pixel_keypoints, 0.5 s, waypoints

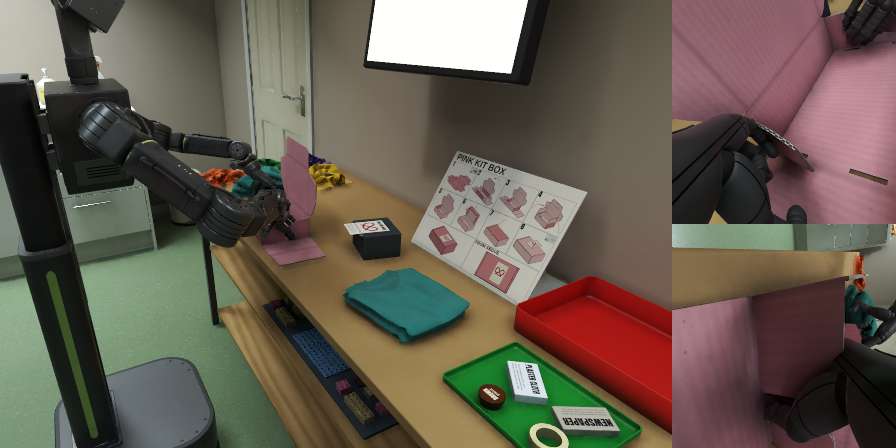R -133 36 1435, 58 58 57, -59 -19 79, 0, tips 14 31 104, 18 40 105, 3 39 104, -10 37 100, -22 38 91. L -246 -73 1644, -3 98 21, -98 -7 20, 32, tips 12 -9 91, 12 -70 92, 5 -36 63, -8 -34 55, -18 -33 50. Base. Camera 1379, 0 -92 -40

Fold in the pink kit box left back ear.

R429489502458522501455520501t506542471i496475484m501491494r501497499l500500501 L439422469433472480445476473t500500500i500501500m500499499r500500500l500500500 B500501500
